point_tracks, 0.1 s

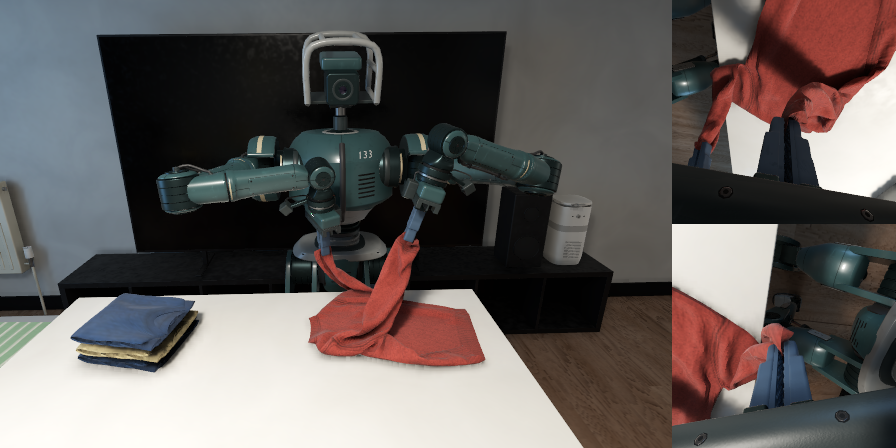R -30 64 1038, 4 85 52, -43 -46 78, 3. L 157 23 882, -30 90 31, -4 32 -95, 3. Base. Camera 1373, -1 -94 -33
0: (320.6, 206.6, 0.976)
1: (325.0, 250.6, 1.029)
2: (321.3, 245.9, 1.047)
10: (429.5, 181.6, 0.845)
11: (409.1, 235.6, 0.871)
12: (407.7, 232.0, 0.893)
base: (0.000, 0.000, 0.000)

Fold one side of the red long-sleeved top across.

0: (320.7, 206.6, 0.976)
1: (325.0, 250.3, 1.030)
2: (321.6, 246.1, 1.047)
10: (429.7, 181.3, 0.844)
11: (409.2, 235.3, 0.872)
12: (408.0, 231.9, 0.892)
